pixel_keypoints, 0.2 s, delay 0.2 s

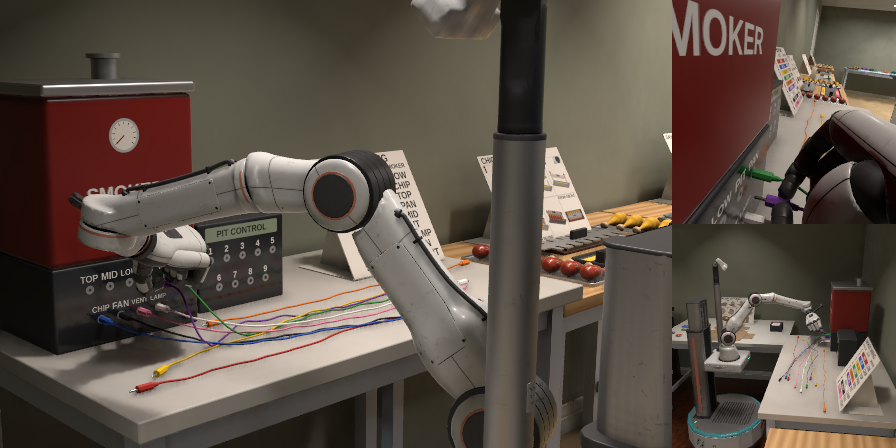R -306 112 1698, -17 70 69, 72 -39 57, 0, tips 25 52 154, 26 79 157, 9 64 91, -14 61 81, -31 59 73. Base. Camera 522, 0 -98 -18

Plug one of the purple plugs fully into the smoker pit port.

R327522506321593506330585506t501505498i500497498m500500499r499500500l500500500 B500500500
